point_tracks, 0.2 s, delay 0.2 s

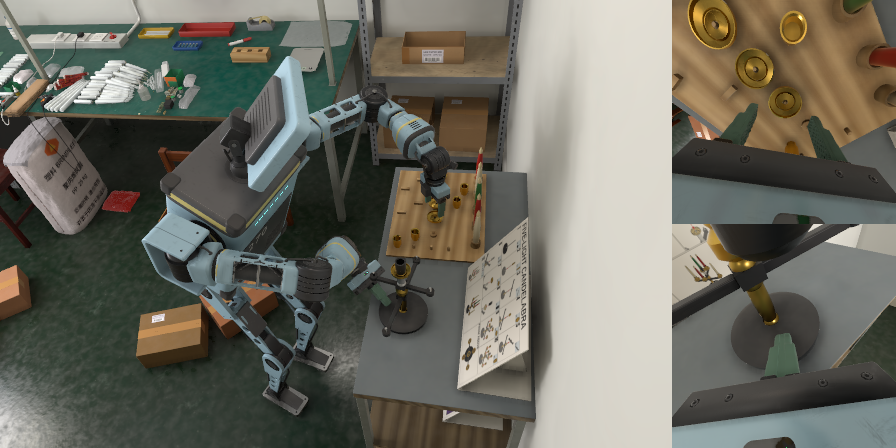R 155 239 1681, 65 76 -7, -72 58 -39, 0. L 335 -61 1859, 12 67 74, 42 64 -64, 71. Base. Camera 1445, -12 -67 -73
0: (360.0, 270.8, 1.689)
1: (387.6, 298.5, 1.685)
2: (383.2, 302.6, 1.677)
10: (434.0, 179.6, 1.771)
11: (440.8, 213.5, 1.830)
12: (426.4, 197.1, 1.889)
base: (0.000, 0.000, 0.000)

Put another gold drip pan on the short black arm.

0: (360.2, 271.1, 1.690)
1: (387.7, 298.9, 1.686)
2: (383.3, 303.0, 1.678)
10: (435.0, 186.4, 1.794)
11: (441.8, 219.8, 1.852)
12: (427.5, 203.5, 1.911)
